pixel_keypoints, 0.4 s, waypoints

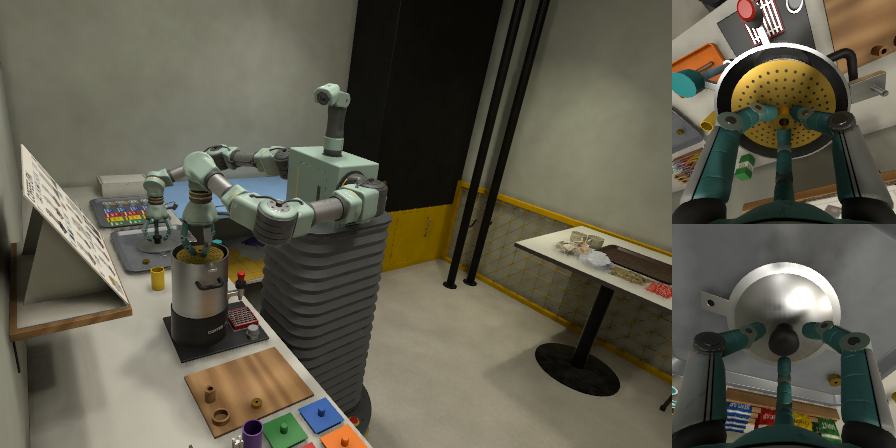R -763 52 1760, -12 93 35, 43 36 -83, 49, tips 0 -32 146, 28 16 146, -28 17 146. L -383 75 1169, -11 93 35, 64 33 -69, 17, tips 0 16 146, 14 -8 146, -15 -8 146. Base. Camera 1573, 12 -93 -35

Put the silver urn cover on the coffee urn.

R321478500321513497322521503t500505500i496498500m503498500 L365482502367544506363538498t499487494i483508491m519511488 B500500500
